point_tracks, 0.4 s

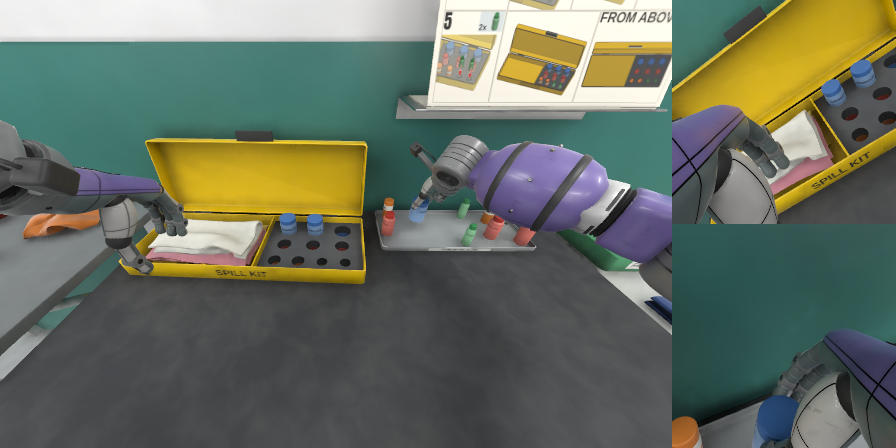R 233 -61 611, -27 53 81, 74 -43 52, 36, tips 16 21 124, 24 72 125, 7 72 126, -10 43 56. L -253 31 326, 0 79 62, -1 62 -79, 60, tips 15 -9 124, 21 -84 125, 4 -84 125, -13 -85 121. Base. Head 0 38. Camera 417, 0 -79 -62
0: (450.6, 168.8, 0.514)
1: (414.8, 204.6, 0.596)
2: (425.9, 196.8, 0.626)
3: (0.016, 0.021, 0.124)
4: (0.024, 0.072, 0.125)
5: (0.007, 0.072, 0.126)
6: (-0.010, 0.043, 0.056)
10: (109.8, 166.5, 0.252)
11: (142.2, 265.2, 0.295)
12: (176.7, 226.9, 0.357)
13: (0.015, -0.009, 0.124)
14: (0.021, -0.084, 0.125)
15: (0.004, -0.084, 0.125)
16: (-0.013, -0.085, 0.121)
base: (0.000, 0.000, 0.000)
head: (-0.002, 0.663)

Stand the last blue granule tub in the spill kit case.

0: (461.5, 174.4, 0.460)
1: (422.1, 212.9, 0.542)
2: (429.6, 205.8, 0.566)
3: (0.016, 0.031, 0.122)
4: (0.024, 0.068, 0.124)
5: (0.006, 0.067, 0.124)
10: (109.7, 166.5, 0.252)
11: (142.0, 265.3, 0.294)
12: (176.7, 226.9, 0.357)
15: (0.004, -0.085, 0.125)
